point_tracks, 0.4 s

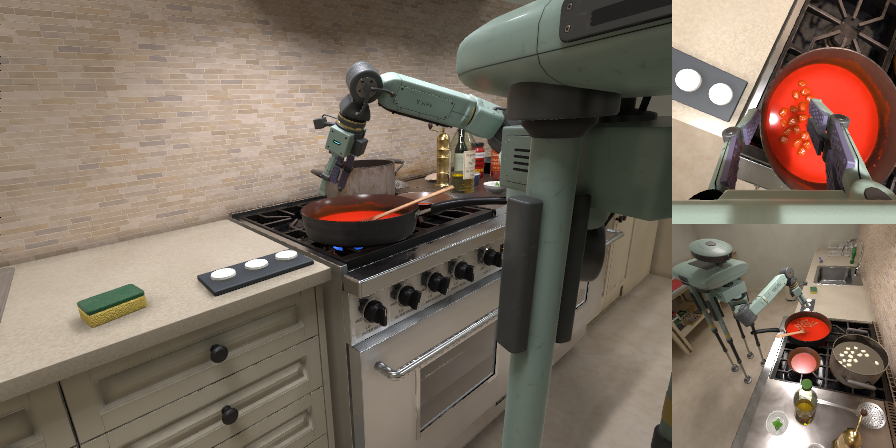R -11 -97 892, -28 78 56, 48 -39 78, 62. Base. Camera 1224, -6 -96 -27
0: (344.9, 137.6, 0.825)
1: (321.7, 188.2, 0.860)
2: (338.5, 177.8, 0.925)
base: (0.000, 0.000, 0.000)

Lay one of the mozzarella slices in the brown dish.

0: (299.5, 162.5, 0.810)
1: (291.1, 219.5, 0.822)
2: (306.9, 207.8, 0.892)
